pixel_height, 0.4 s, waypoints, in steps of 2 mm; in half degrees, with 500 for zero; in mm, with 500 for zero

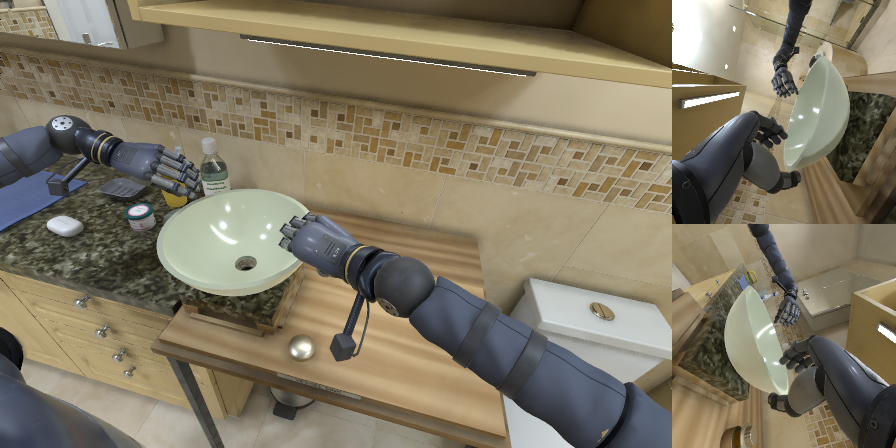R -24 393 404, -16 71 68, -85 -45 27, 48, tips 15 15 124, 21 78 125, 4 78 125, -13 78 122, -27 80 110. L -291 385 560, 65 71 27, -71 43 56, 53, tips 15 -12 125, 20 -81 126, 3 -80 126, -13 -80 121, -28 -82 109. Camera 1481, 5 62 78, 100 -7 0

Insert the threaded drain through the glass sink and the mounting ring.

R321250557477524497499t500500500i500500500m500500500r500500500l500500500 L197174567495455522499t500500500i500500500m500499500r500500500l500500500
